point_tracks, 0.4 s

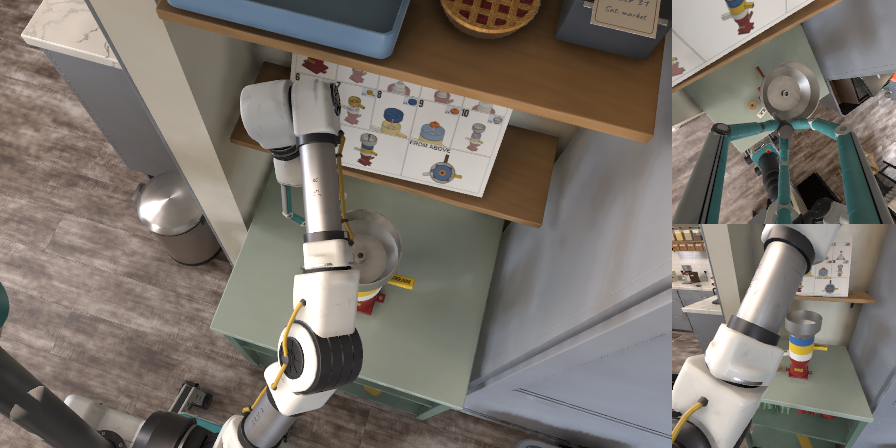R -26 -19 1075, 25 51 83, 19 81 -55, 19, tips 0 -15 199, 15 9 199, -13 8 199. Base. Camera 1474, 0 -38 -93
0: (302.9, 176.1, 0.976)
1: (319.7, 204.6, 1.086)
2: (323.2, 221.0, 1.065)
3: (0.000, -0.015, 0.199)
4: (0.015, 0.009, 0.199)
5: (-0.013, 0.008, 0.199)
base: (0.000, 0.000, 0.000)

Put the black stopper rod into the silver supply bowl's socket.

0: (346.6, 188.5, 0.988)
1: (360.1, 218.6, 1.094)
2: (362.6, 228.7, 1.080)
3: (0.000, 0.000, 0.194)
4: (-0.004, -0.002, 0.191)
5: (0.007, -0.006, 0.190)
